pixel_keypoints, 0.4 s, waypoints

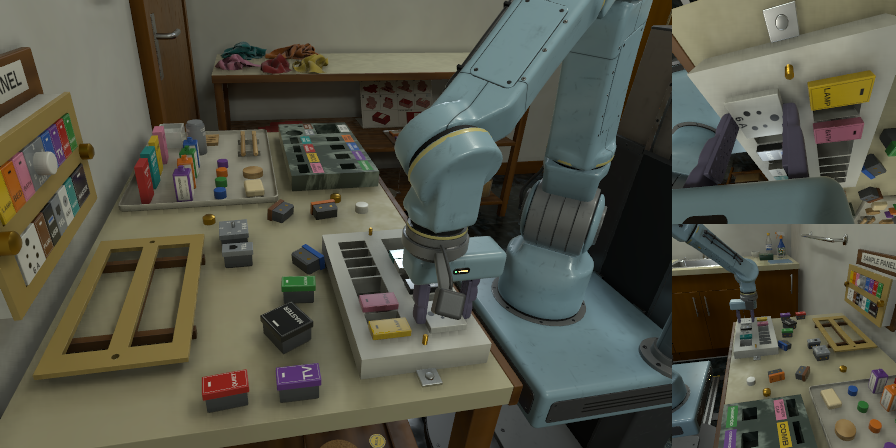R 104 102 530, -1 88 48, -98 7 -16, 44. Camera 388, 2 -87 -48

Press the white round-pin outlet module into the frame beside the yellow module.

R600491497619620499555631495
